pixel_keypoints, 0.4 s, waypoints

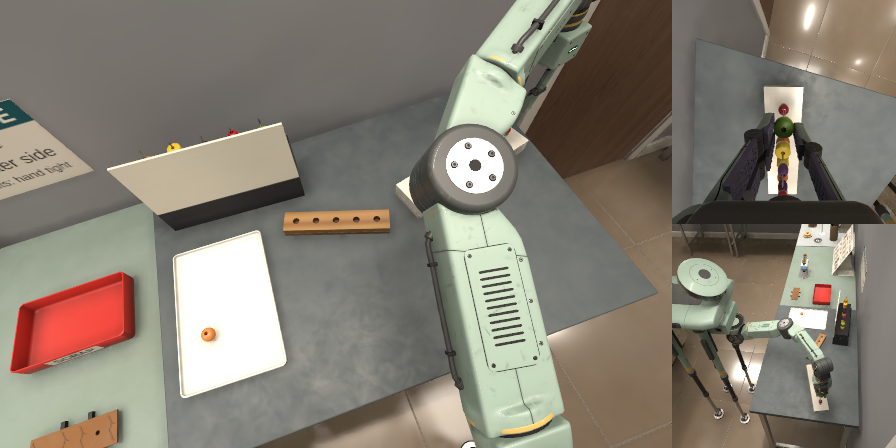R 352 -241 637, 10 47 88, 55 71 -44, 24. Base. Camera 1486, -10 -47 -88

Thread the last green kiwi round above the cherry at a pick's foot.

R698261578665331563679348569 B500499500
